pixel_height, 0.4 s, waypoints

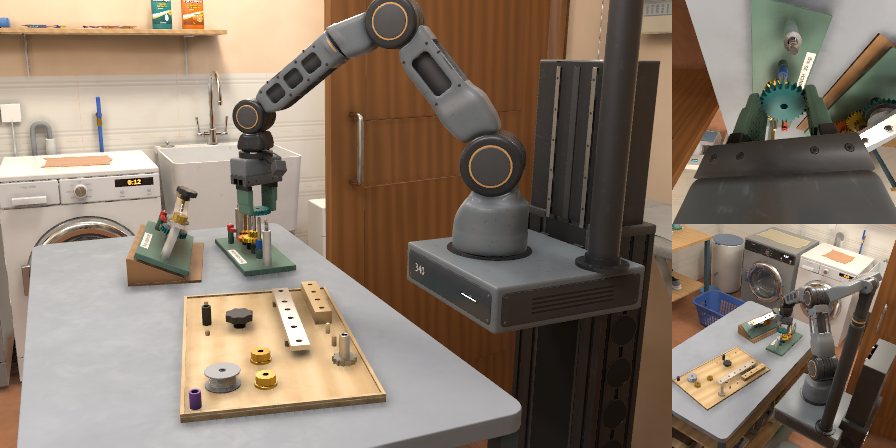R -164 312 1409, 1 100 0, -73 0 -69, 48. Base. Camera 439, 0 24 97, 100 0 0

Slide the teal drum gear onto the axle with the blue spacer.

R257207123500500500490 B500500500
